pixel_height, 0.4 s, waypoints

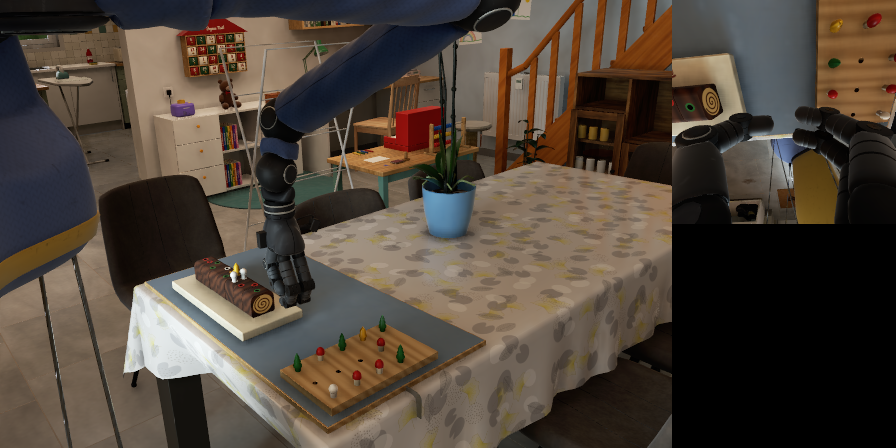R -123 539 1082, 0 100 1, 50 1 -87, 23, tips 0 -24 159, 15 22 161, -15 22 160. Camera 670, -1 34 94, 100 4 0

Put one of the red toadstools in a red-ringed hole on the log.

R315337080500499500499t500500500i500500500m500500500
